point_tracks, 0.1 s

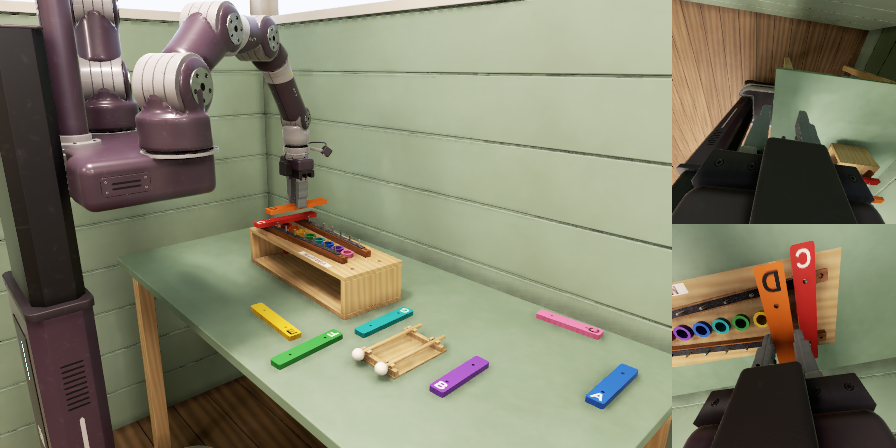R -104 -60 1379, 0 95 31, -60 -25 76, 29. L -613 -147 1426, 0 95 30, 80 -18 57, 37. Base. Camera 1298, 0 -95 -30
0: (295.6, 156.9, 1.342)
1: (301.5, 202.7, 1.360)
2: (291.7, 198.9, 1.397)
10: (111.0, 127.5, 1.391)
11: (127.3, 169.5, 1.442)
12: (105.8, 171.9, 1.410)
base: (0.000, 0.000, 0.000)

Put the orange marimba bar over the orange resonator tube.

0: (296.2, 157.0, 1.341)
1: (299.0, 201.7, 1.371)
2: (295.0, 200.1, 1.386)
10: (111.5, 127.3, 1.390)
11: (127.6, 169.4, 1.442)
12: (106.2, 171.8, 1.409)
base: (-0.014, 0.008, 0.000)
